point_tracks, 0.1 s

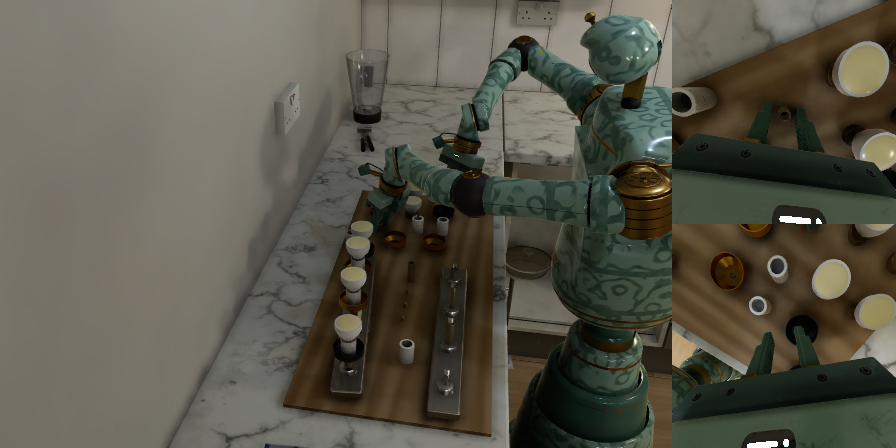R 299 -77 1742, -23 91 34, -56 -41 72, 30. L 114 0 1741, -19 72 67, 72 -36 59, 33. Base. Camera 1821, -1 -86 -51
0: (463.6, 149.8, 1.701)
1: (456.3, 197.1, 1.724)
2: (443.3, 189.9, 1.760)
10: (390.0, 188.3, 1.661)
11: (385.5, 219.4, 1.756)
12: (371.7, 226.7, 1.725)
base: (0.000, 0.000, 0.000)

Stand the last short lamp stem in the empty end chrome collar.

10: (390.0, 188.4, 1.660)
11: (381.9, 221.3, 1.748)
12: (375.2, 224.9, 1.733)
